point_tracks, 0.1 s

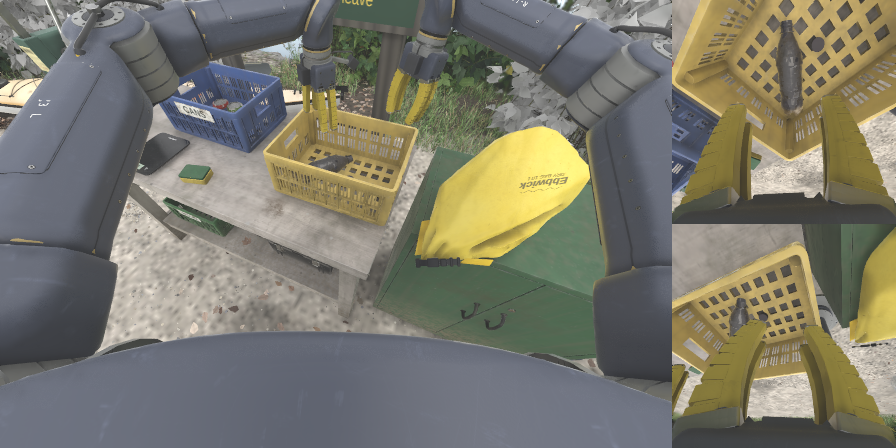R 184 -302 622, -14 61 78, 65 65 -39, 46. L -47 -305 651, -2 52 85, 48 75 -45, 88. Camera 1473, 0 -56 -83
0: (420.5, 64.1, 0.528)
1: (392.4, 108.8, 0.635)
2: (410.7, 119.9, 0.609)
10: (316.9, 72.9, 0.549)
11: (327.5, 128.6, 0.627)
12: (310.7, 108.4, 0.675)

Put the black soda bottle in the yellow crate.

0: (420.4, 64.0, 0.528)
1: (392.4, 108.8, 0.635)
2: (410.5, 119.8, 0.609)
10: (316.0, 55.6, 0.519)
11: (327.1, 116.3, 0.597)
12: (309.6, 96.3, 0.646)
